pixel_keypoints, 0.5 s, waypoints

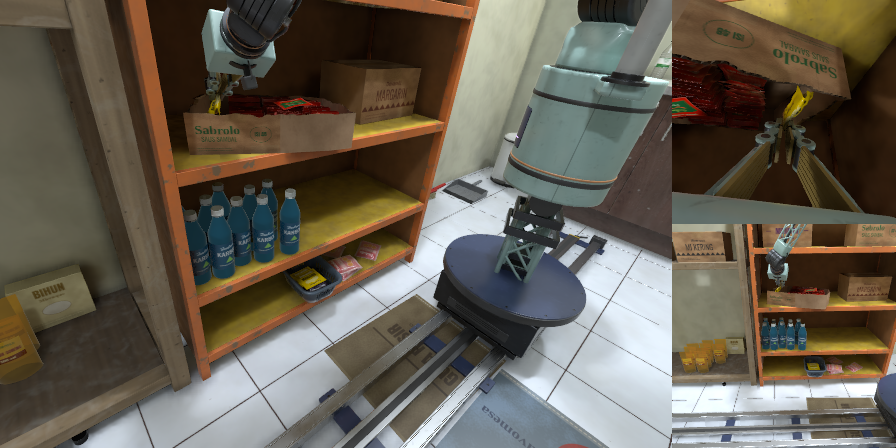R -296 -329 828, -52 10 85, -84 12 -53, 6. Base. Camera 1005, 9 -85 -52

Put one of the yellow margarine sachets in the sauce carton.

R390304561387342554373342550 B500500500
